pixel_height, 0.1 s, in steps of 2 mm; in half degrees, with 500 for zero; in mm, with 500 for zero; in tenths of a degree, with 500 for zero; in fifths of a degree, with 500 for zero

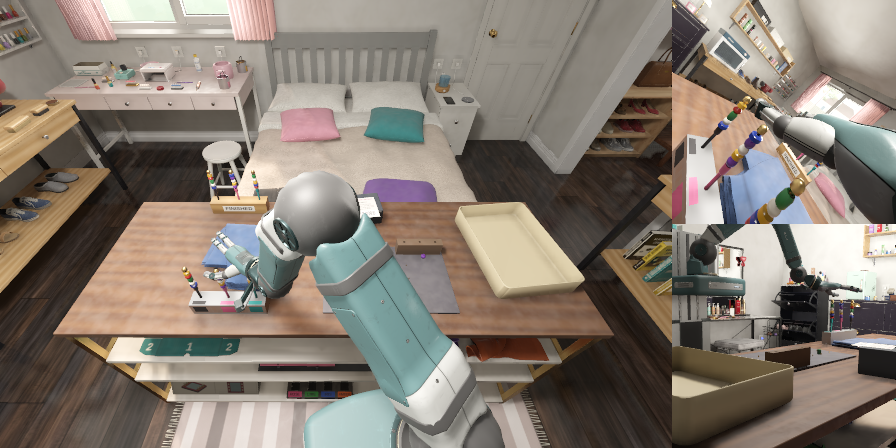R -282 682 496, -33 88 34, -61 -47 64, 66, tips 92 67 79, 27 142 98, 4 153 102. Base. Head -8 47. Camera 1680, 0 71 70, 100 0 0

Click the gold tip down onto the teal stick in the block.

R236266499500500500504t503496500m500500500 B500500500
